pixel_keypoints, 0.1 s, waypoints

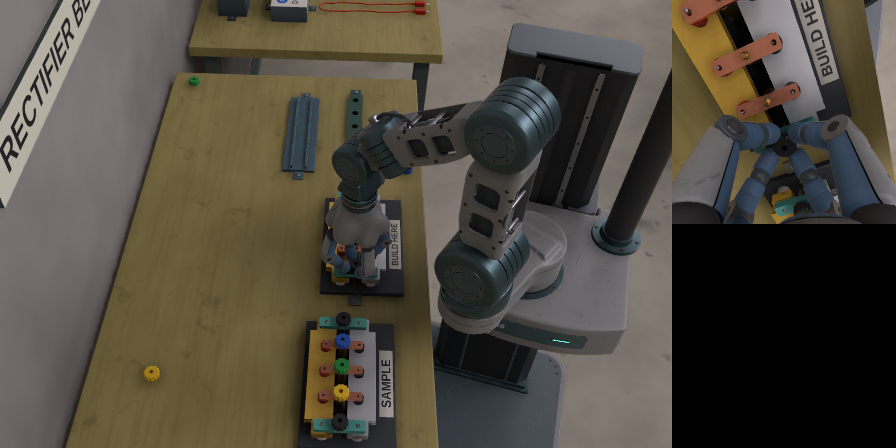R 37 69 1349, -1 67 74, 35 70 -62, 21, tips 0 -19 157, 20 0 158, 0 22 157, -21 0 157. Base. Camera 1122, 1 -67 -75

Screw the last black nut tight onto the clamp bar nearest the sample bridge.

R521491502516548499521565506t500506498i488500494m498489495r508500497 B500500500
